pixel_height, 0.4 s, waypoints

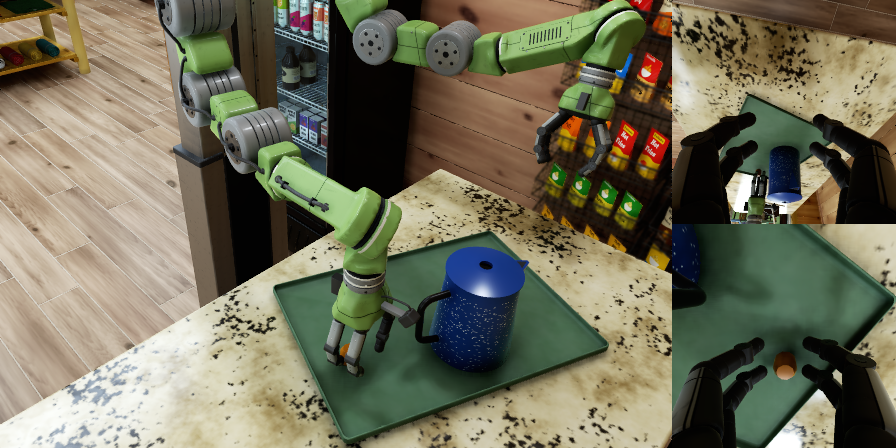R 51 692 611, 0 100 0, -57 0 -82, 42, tips 19 -29 146, 18 29 147, -18 29 146, -18 -29 147. L 452 539 956, -21 94 -27, 79 0 -61, 63, tips 18 40 146, 18 -39 146, -18 -39 146, -18 39 146. Base. Camera 730, 1 59 81, 100 -2 0

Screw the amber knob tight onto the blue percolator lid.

R359354030499498500489t500506500i500493500m500493500r500507500 L564162191500500500501t500500500i500499500m500499500r500501500 B500501500
